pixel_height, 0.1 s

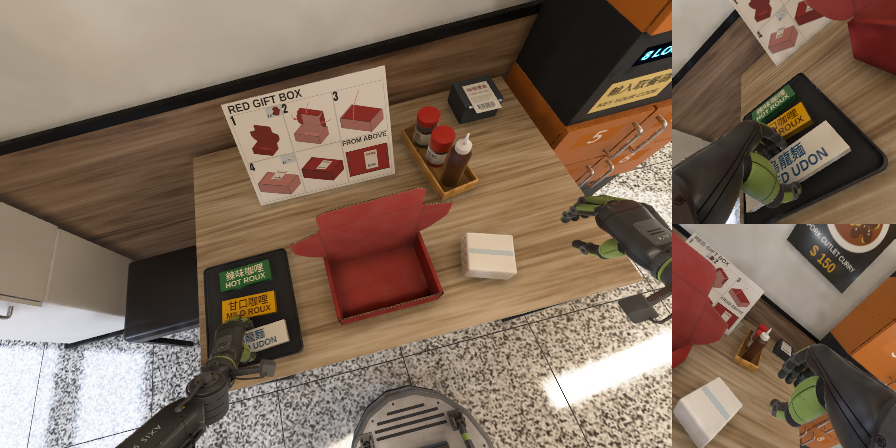R 368 537 214, -8 94 34, -21 -35 91, 32, tips 15 23 125, 21 70 125, 4 70 125, -12 70 122, -28 72 109. L -293 761 51, 1 100 -1, 27 -1 -96, 47, tips 15 -15 125, 21 -76 125, 4 -76 125, -12 -76 121, -27 -72 109. Base. Camera 796, -10 90 42, 99 11 0

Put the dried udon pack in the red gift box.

R575230259500500500499t500500500i500500500m500500500r500500500l500500500 L246342070500501500486t501478496i500512498m500507498r500502500l500500500 B500500500
